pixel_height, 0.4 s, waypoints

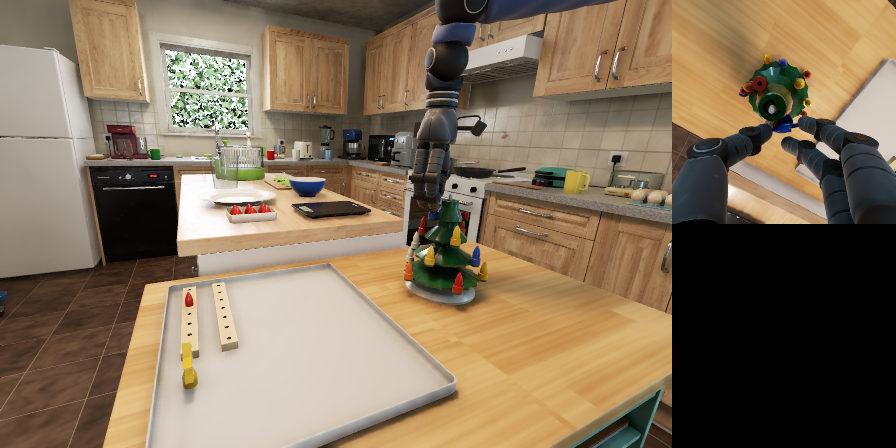R 203 113 645, 0 100 -1, -57 -1 -82, 21, tips 0 -27 176, 15 27 178, -15 7 177. Base. Camera 318, 1 26 97, 100 -3 0

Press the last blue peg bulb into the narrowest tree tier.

R409197207502483499485t500504499i500494499m500500500 B500500500
